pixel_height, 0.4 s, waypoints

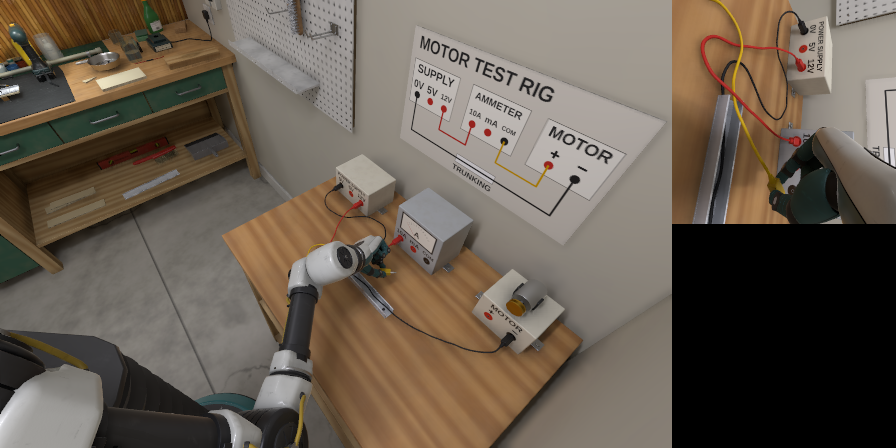R 93 697 442, 63 77 -8, 7 4 100, 2, tips 15 35 124, 16 57 126, 7 45 62, -10 43 56, -22 42 51. Base. Camera 767, -2 76 65, 100 3 0

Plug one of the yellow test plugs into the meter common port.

R395266072502463498499t503514496i502487495r500500500l500500500 B500500500
